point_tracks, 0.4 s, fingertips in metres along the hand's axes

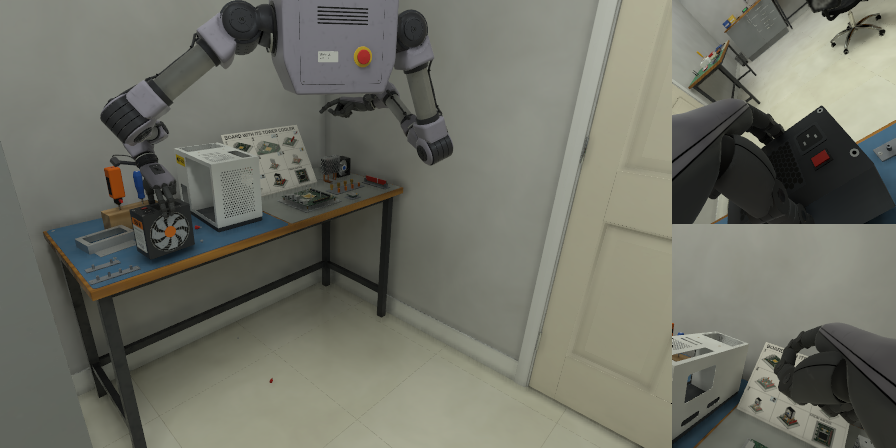R -8 -386 1562, -61 75 24, -67 -66 35, 0, tips 33 78 95, 26 110 121, 5 40 64, -11 38 58, -27 36 55. L -538 -45 1267, 3 94 35, -75 -21 63, 80, tips 14 0 126, 25 -95 126, 5 -95 126, -12 -43 56, -28 -40 51. Base. Camera 1353, 1 -92 -38
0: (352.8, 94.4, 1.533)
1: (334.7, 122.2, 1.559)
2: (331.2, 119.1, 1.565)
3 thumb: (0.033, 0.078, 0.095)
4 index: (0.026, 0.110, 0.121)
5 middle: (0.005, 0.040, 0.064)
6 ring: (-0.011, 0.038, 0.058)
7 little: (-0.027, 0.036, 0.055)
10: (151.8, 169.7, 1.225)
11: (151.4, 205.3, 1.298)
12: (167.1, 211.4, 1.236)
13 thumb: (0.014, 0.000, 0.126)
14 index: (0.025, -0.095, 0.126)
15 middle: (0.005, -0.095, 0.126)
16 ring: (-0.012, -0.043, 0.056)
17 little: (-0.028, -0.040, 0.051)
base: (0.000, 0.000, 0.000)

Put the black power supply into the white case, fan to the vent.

0: (352.5, 94.4, 1.533)
1: (334.4, 122.2, 1.559)
2: (330.9, 119.2, 1.566)
7 little: (-0.027, 0.035, 0.055)
10: (150.3, 154.2, 1.239)
11: (149.4, 191.0, 1.303)
12: (166.5, 194.5, 1.259)
13 thumb: (0.017, -0.045, 0.121)
14 index: (0.023, -0.072, 0.127)
15 middle: (0.005, -0.068, 0.121)
17 little: (-0.027, -0.040, 0.051)
